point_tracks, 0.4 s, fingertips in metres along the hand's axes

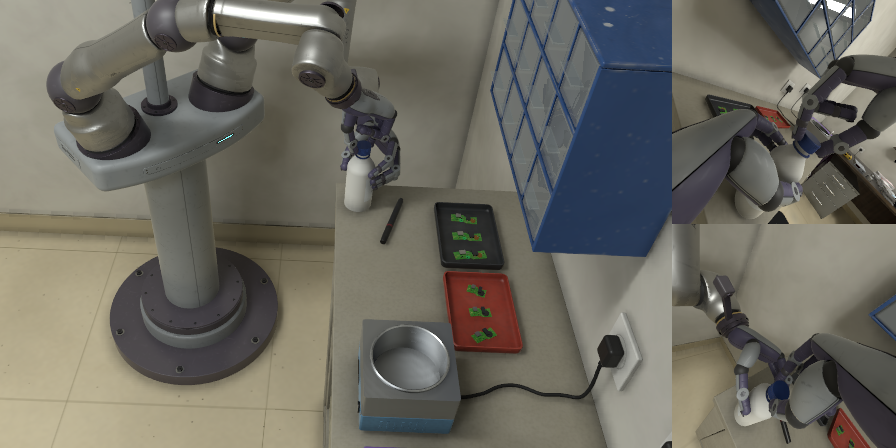R 55 -151 1298, -6 71 70, 89 -28 36, 4, tips 17 30 137, 24 69 138, 5 32 78, -11 28 70. L 49 -106 1338, -48 76 -44, -87 -37 32, 46, tips 17 -20 137, 25 -81 138, 6 -84 138, -15 -83 133. Camera 952, 5 -71 -70
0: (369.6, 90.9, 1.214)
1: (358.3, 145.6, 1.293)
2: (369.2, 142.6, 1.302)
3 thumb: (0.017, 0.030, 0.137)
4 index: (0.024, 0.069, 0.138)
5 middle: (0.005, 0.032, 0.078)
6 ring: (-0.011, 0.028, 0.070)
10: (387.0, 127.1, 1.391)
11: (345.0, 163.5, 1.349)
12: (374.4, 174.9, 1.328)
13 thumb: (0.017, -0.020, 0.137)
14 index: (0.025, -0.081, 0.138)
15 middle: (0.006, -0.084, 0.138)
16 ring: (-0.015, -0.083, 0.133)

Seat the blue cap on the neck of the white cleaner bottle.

0: (369.5, 91.2, 1.214)
1: (359.1, 145.6, 1.295)
2: (368.2, 143.1, 1.302)
3 thumb: (0.019, 0.047, 0.132)
4 index: (0.022, 0.051, 0.132)
5 middle: (0.005, 0.032, 0.079)
10: (386.9, 127.1, 1.391)
11: (348.3, 164.8, 1.346)
12: (370.9, 173.6, 1.330)
13 thumb: (0.015, -0.048, 0.130)
14 index: (0.024, -0.063, 0.134)
15 middle: (0.005, -0.078, 0.136)
16 ring: (-0.015, -0.080, 0.133)
